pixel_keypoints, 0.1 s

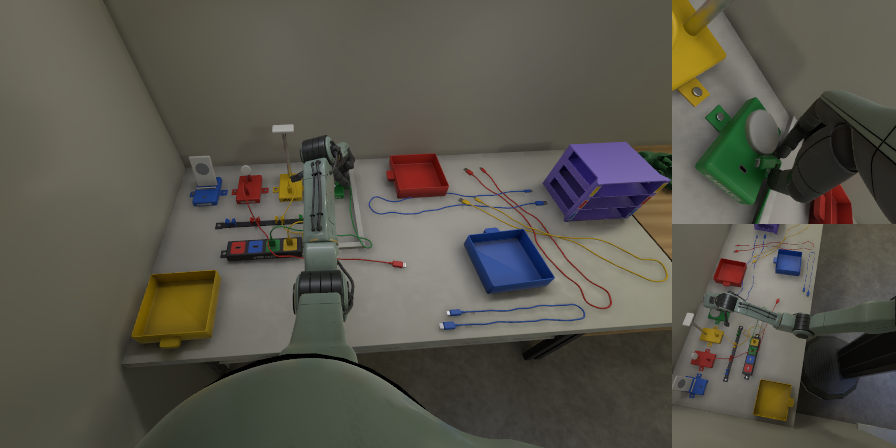R 30 -144 991, 42 51 75, -7 -80 59, 9, tips 19 36 149, 21 75 150, 8 53 90, -14 48 80. Base. Head -17 51. Camera 720, 0 -62 -78

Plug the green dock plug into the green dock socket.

R492392500509434503508428497t500502500i500499501m500500500r500500500 E501500
